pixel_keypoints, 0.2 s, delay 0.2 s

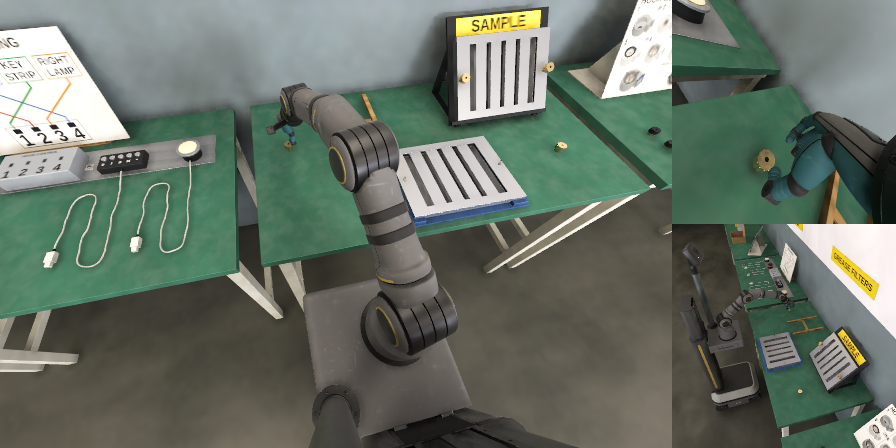R -150 -271 801, 0 50 87, -45 -77 45, 25, tips 13 13 90, 14 65 91, 5 37 62. Base. Camera 602, 0 -50 -87

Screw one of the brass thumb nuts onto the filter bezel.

R445326516455385512449369517t500499500i500500500m500500500 B500500500
